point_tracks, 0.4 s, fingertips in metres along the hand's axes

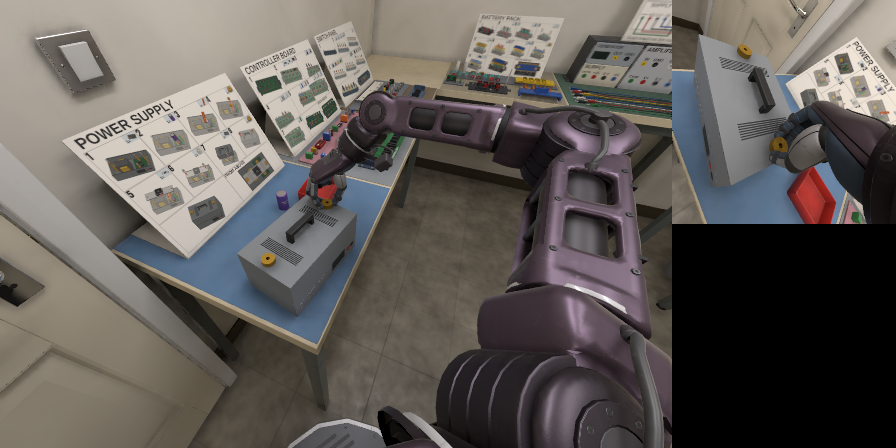R -18 -47 541, 0 70 72, -100 6 -6, 15, tips 13 26 104, 20 54 106, 4 53 105, -8 35 47, -18 35 43. Base. Head -31 46. Camera 483, 0 -70 -72
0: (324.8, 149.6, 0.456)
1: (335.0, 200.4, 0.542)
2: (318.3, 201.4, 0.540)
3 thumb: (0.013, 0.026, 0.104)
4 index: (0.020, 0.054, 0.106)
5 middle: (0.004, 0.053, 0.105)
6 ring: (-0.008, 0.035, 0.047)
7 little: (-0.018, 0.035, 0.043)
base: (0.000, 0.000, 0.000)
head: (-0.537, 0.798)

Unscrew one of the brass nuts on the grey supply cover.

0: (324.4, 149.7, 0.455)
1: (329.7, 198.6, 0.546)
2: (322.6, 203.1, 0.536)
3 thumb: (0.015, 0.048, 0.095)
4 index: (0.018, 0.040, 0.101)
5 middle: (0.004, 0.043, 0.100)
6 ring: (-0.008, 0.036, 0.047)
7 little: (-0.018, 0.034, 0.043)
